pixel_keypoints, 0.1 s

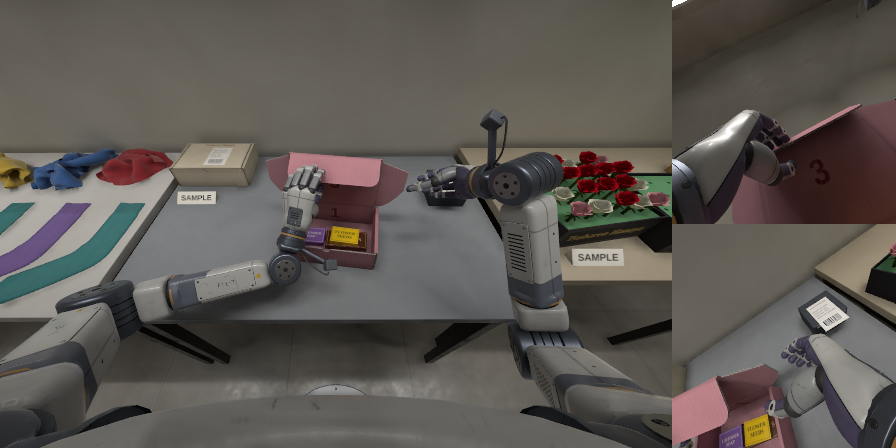R 201 -98 559, -76 12 64, 57 -35 75, 71, tips 15 4 125, 21 90 126, 4 90 125, -12 90 122, -28 92 108. L -40 -104 568, 31 -67 67, -1 70 71, 31, tips 15 -27 124, 21 -72 126, 5 -74 125, -12 -73 121, -27 -70 109. Base. Head 0 50. Camera 564, 0 -65 -76

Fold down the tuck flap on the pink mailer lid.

R637419502574446496586433506t500500500i500500500m500501500r500500500l500500500 L463483487483448487483425497t500500501i500507499m500507500r500505500l500501500 B500500500 E499500
